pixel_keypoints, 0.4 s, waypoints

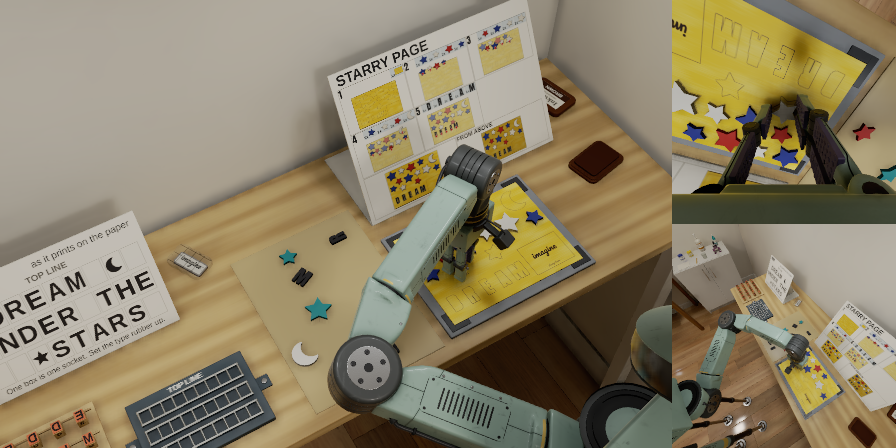R 222 66 1503, 5 59 80, -63 64 -44, 31. Base. Camera 2147, -5 -60 -80

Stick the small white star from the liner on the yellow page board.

R629500506631547505615572507 B500500500
